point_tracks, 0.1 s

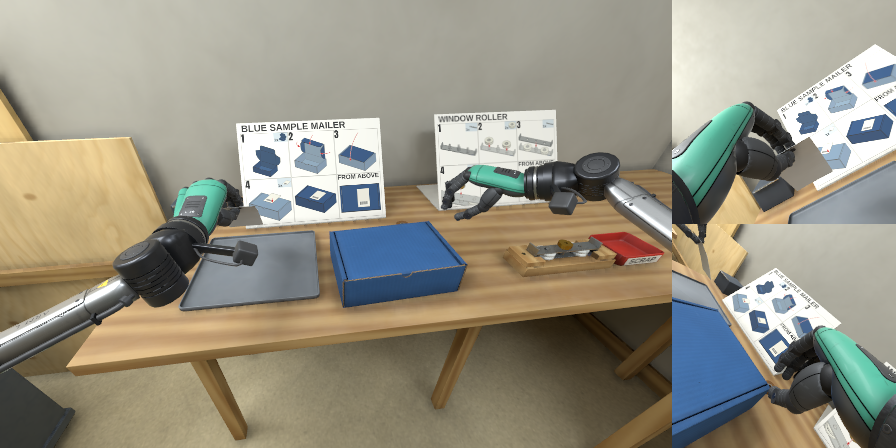R 251 -35 559, -38 54 75, -67 -72 18, 18, tips 15 25 125, 21 59 126, 4 55 126, -13 60 122, -28 90 109. L -198 -32 509, 3 7 100, 4 100 -7, 0, tips 15 -41 123, 23 -52 125, 6 -51 125, -10 -43 56, -22 -42 51. Base. Head 5 24. Camera 421, -1 -84 -54
0: (499.1, 167.5, 0.469)
1: (458.0, 212.8, 0.556)
2: (444.9, 200.4, 0.563)
3: (0.015, 0.025, 0.125)
4: (0.021, 0.059, 0.126)
5: (0.004, 0.055, 0.126)
6: (-0.013, 0.060, 0.122)
7: (-0.028, 0.090, 0.109)
10: (200.3, 195.9, 0.389)
11: (233.9, 211.8, 0.508)
12: (233.8, 201.7, 0.510)
13: (0.015, -0.041, 0.123)
14: (0.023, -0.052, 0.125)
15: (0.006, -0.051, 0.125)
16: (-0.010, -0.043, 0.056)
17: (-0.022, -0.042, 0.051)
base: (0.000, 0.000, 0.000)
head: (0.088, 0.419)

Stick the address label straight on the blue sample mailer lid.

0: (498.0, 167.8, 0.472)
1: (455.1, 211.2, 0.559)
2: (446.0, 202.6, 0.563)
3: (0.015, 0.032, 0.124)
4: (0.021, 0.052, 0.125)
5: (0.004, 0.051, 0.125)
6: (-0.013, 0.054, 0.122)
10: (234.4, 199.5, 0.386)
11: (260.5, 213.1, 0.505)
12: (260.3, 202.9, 0.506)
13: (0.016, -0.052, 0.120)
14: (0.022, -0.047, 0.123)
15: (0.006, -0.046, 0.122)
16: (-0.011, -0.043, 0.056)
17: (-0.022, -0.042, 0.052)
head: (0.085, 0.420)
